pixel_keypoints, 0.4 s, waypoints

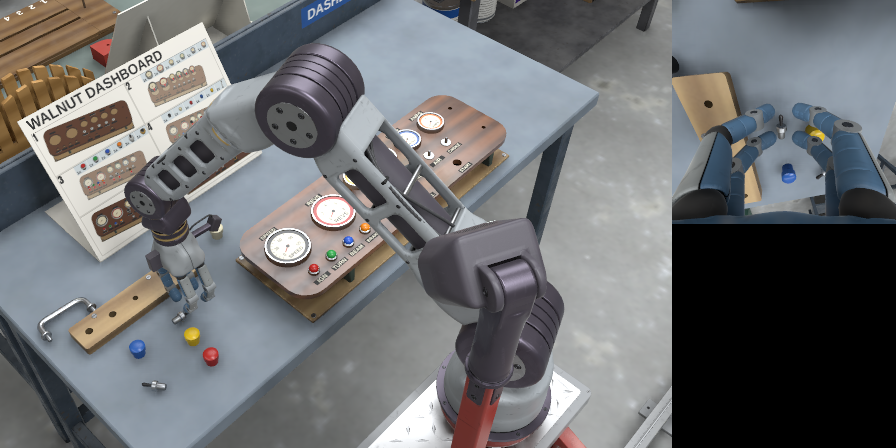R -257 125 1414, 8 72 69, 67 47 -57, 19, tips 18 -17 147, 18 17 147, -18 17 146, -18 -17 147. Base. Camera 1184, 0 -67 -74

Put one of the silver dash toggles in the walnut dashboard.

R340555517348613517361633515t500499500i500501500m500500500r500500500 B500500500
